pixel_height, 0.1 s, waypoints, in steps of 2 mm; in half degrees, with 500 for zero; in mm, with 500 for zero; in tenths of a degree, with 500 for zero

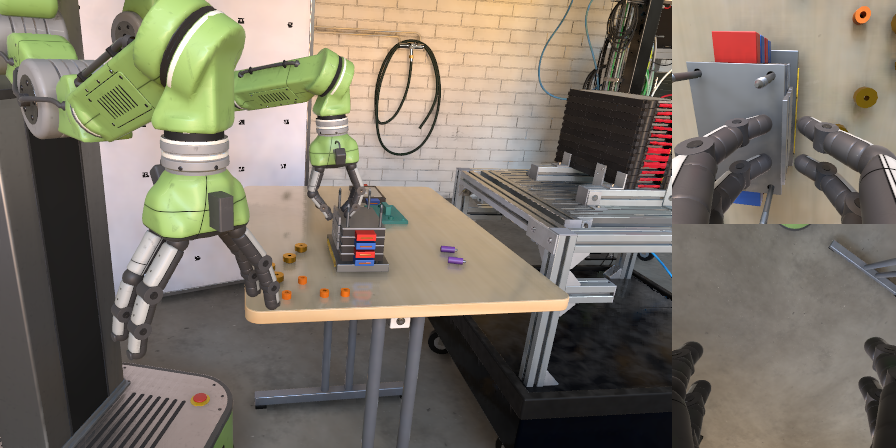R -122 260 450, 0 100 0, 74 0 68, 126, tips 18 -74 147, 18 74 147, -18 74 147, -18 -74 147. L 18 299 935, 11 99 1, -99 11 -13, 20, tips 19 18 147, 18 -18 147, -18 -18 147, -18 17 147. Base. Camera 1099, 2 33 94, 100 -5 0

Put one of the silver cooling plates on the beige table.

R201310420500499500500 L336209399501501499497t500497500i500503500m500503500r500498500 B500500500
